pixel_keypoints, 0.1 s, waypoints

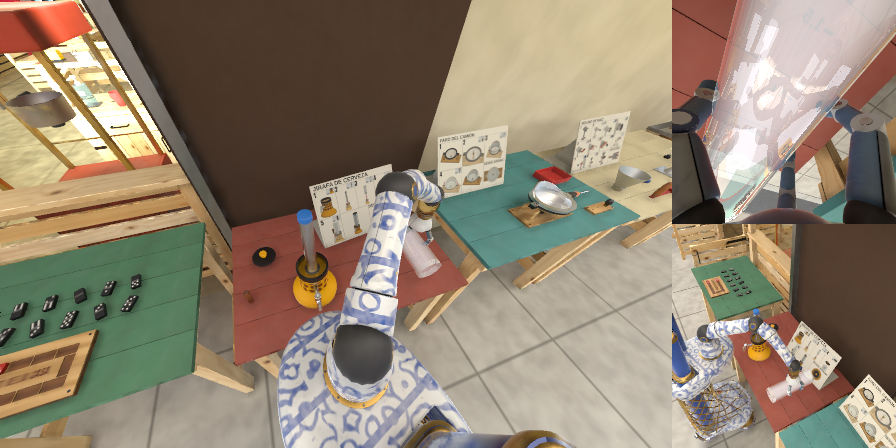R 338 61 979, -1 65 76, 95 -23 20, 101, tips 0 -81 144, 37 28 147, -37 30 147. Base. Camera 873, 0 -67 -74

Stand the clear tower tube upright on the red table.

R588479436564506457586497456t500547504i485465490m517463489
